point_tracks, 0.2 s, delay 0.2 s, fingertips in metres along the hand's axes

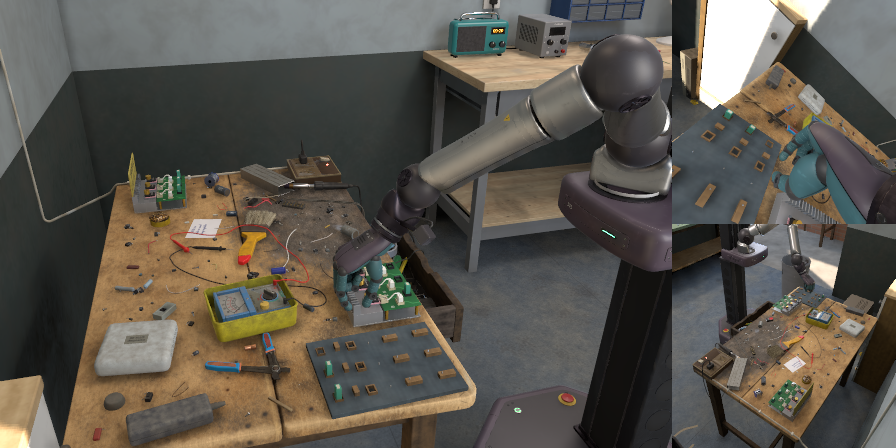R 38 141 1063, 2 89 46, -97 13 -21, 8, tips 15 30 124, 15 64 126, 7 43 74, -10 40 66, -22 40 59. Base. Camera 714, -1 -89 -46
0: (356.1, 243.0, 1.008)
1: (363.8, 300.3, 1.066)
2: (348.7, 302.7, 1.060)
3 thumb: (0.015, 0.030, 0.124)
4 index: (0.015, 0.064, 0.126)
5 middle: (0.007, 0.043, 0.074)
6 ring: (-0.010, 0.040, 0.066)
7 little: (-0.022, 0.040, 0.059)
base: (0.000, 0.000, 0.000)

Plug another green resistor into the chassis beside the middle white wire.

0: (324.8, 278.5, 0.962)
1: (334.3, 336.5, 1.020)
2: (318.3, 339.3, 1.014)
3 thumb: (0.015, 0.030, 0.125)
4 index: (0.016, 0.063, 0.125)
7 little: (-0.021, 0.039, 0.060)
